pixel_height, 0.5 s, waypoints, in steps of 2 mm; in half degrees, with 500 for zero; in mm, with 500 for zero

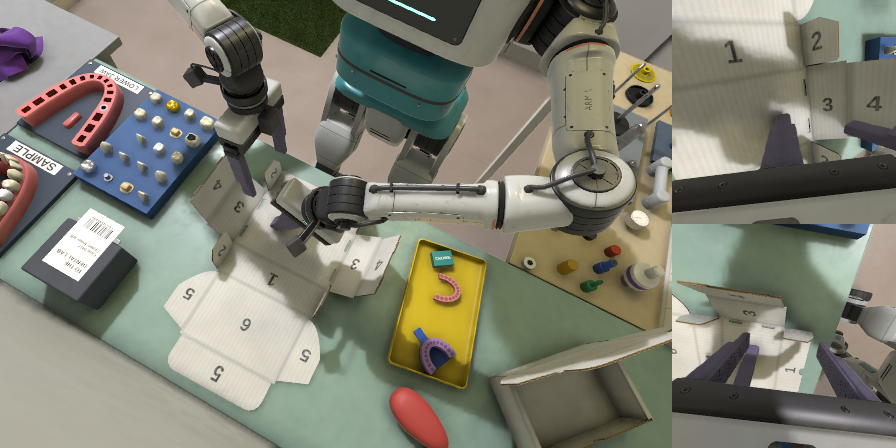R -81 632 396, 9 99 -10, 44 5 90, 107. L -54 704 309, -45 86 22, -77 -50 38, 0. Camera 1541, 8 91 40, 100 -9 0

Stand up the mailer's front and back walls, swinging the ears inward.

R264167454500500500521 L278224415500500499500
